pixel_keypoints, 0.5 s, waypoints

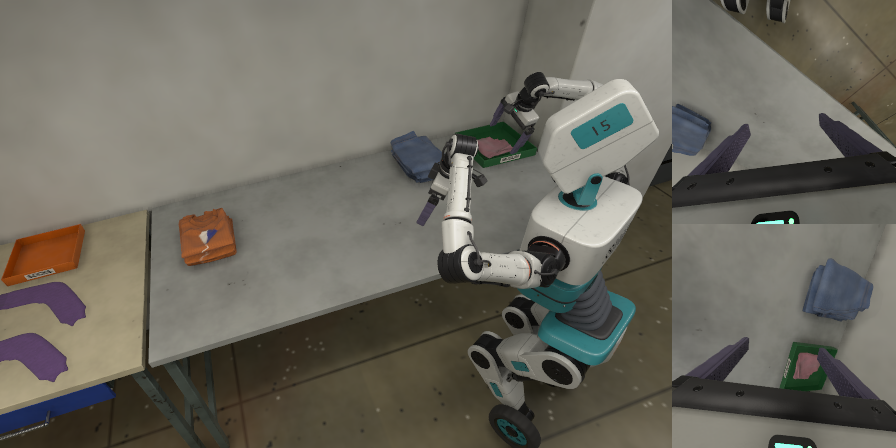R 626 -326 1561, -4 45 89, -39 -83 40, 128. L 285 -57 1274, -14 53 84, -46 72 -52, 128. Base. Camera 1936, -8 -74 -67

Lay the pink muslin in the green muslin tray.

done
